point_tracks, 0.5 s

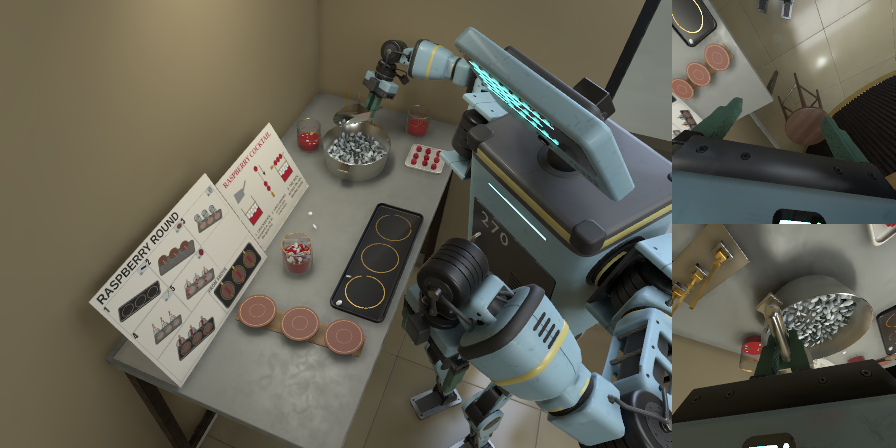R 109 -372 1669, -35 81 47, 61 58 -54, 15. L 146 203 796, -1 68 74, 43 67 -61, 110. Base. Camera 1970, 1 -68 -74
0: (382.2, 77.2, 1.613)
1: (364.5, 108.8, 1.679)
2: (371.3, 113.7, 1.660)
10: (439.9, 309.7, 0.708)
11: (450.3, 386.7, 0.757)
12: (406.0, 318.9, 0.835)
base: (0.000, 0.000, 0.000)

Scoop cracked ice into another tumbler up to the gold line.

0: (384.7, 78.6, 1.612)
1: (367.8, 111.3, 1.671)
2: (371.8, 114.0, 1.660)
10: (439.5, 309.7, 0.708)
11: (450.0, 386.7, 0.757)
12: (405.8, 318.9, 0.836)
